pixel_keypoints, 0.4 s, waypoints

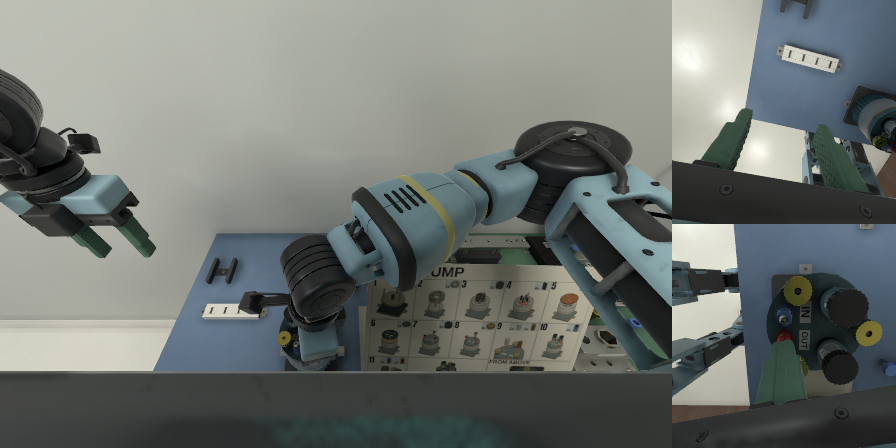R -42 204 419, -10 71 70, -22 -70 68, 0. L -331 38 374, 0 70 72, 100 -1 1, 60. Base. Head 0 46. Camera 622, 0 -70 -72

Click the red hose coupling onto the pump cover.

R476626504476685497474662506 L224441502313533501263534502 B500500500
